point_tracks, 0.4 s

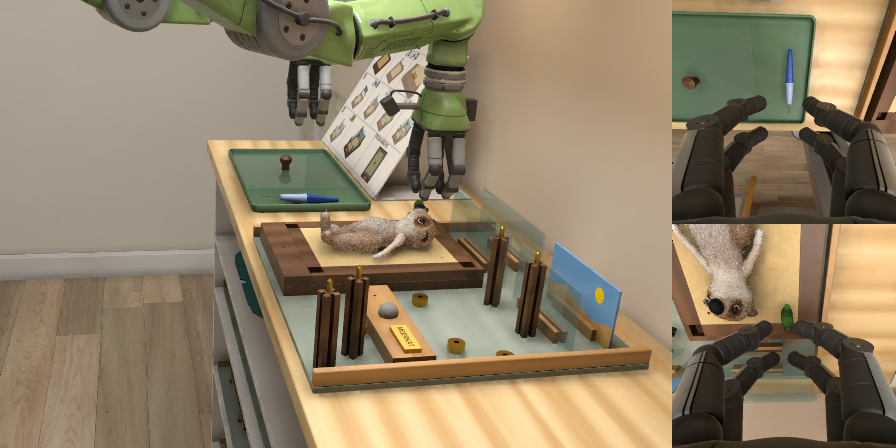R 144 -55 1205, -7 94 34, -24 -35 91, 20, tips 19 -18 146, 18 17 146, -18 11 146, -18 -13 146. L -49 -187 1366, -7 94 34, 23 34 -91, 34, tips 18 25 147, 18 -25 147, -18 -25 146, -18 25 147. Base. Camera 455, 7 -94 -34
0: (440.2, 107.3, 1.164)
1: (435.9, 190.6, 1.186)
2: (426.5, 182.5, 1.223)
3: (0.019, -0.018, 0.146)
4: (0.018, 0.017, 0.146)
5: (-0.018, 0.011, 0.146)
6: (-0.018, -0.013, 0.146)
10: (310.6, 41.0, 1.326)
11: (309.4, 116.4, 1.342)
12: (302.9, 109.4, 1.391)
13: (0.018, 0.025, 0.147)
14: (0.018, -0.025, 0.147)
15: (-0.018, -0.025, 0.146)
16: (-0.018, 0.025, 0.147)
base: (0.000, 0.000, 0.000)

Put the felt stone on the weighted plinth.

0: (432.9, 105.2, 1.086)
1: (433.4, 195.6, 1.106)
2: (417.2, 184.3, 1.151)
3: (0.019, -0.023, 0.146)
4: (0.018, 0.024, 0.146)
5: (-0.018, 0.023, 0.147)
6: (-0.018, -0.023, 0.147)
10: (310.4, 40.9, 1.326)
11: (309.3, 116.4, 1.342)
12: (302.9, 109.3, 1.391)
14: (0.018, -0.025, 0.146)
15: (-0.018, -0.025, 0.147)
